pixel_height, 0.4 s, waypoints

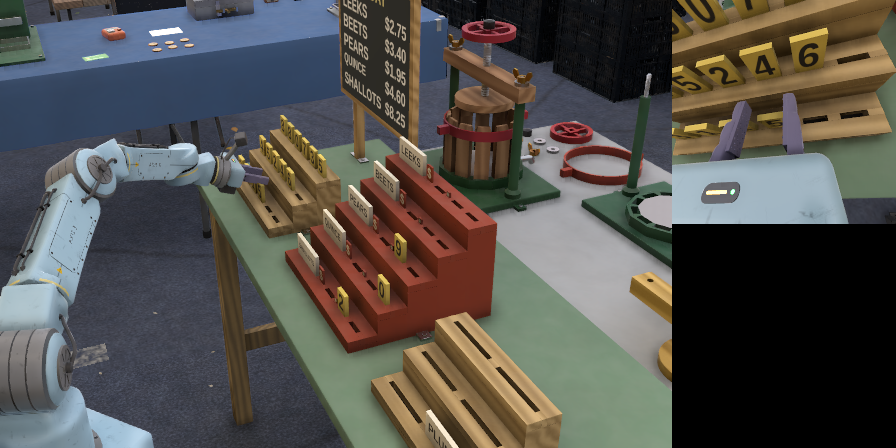R -189 808 1691, 86 37 34, 37 0 -93, 39. Base. Camera 893, -1 48 88, 100 3 0

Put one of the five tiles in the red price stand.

R262189057499500500500 B500500500
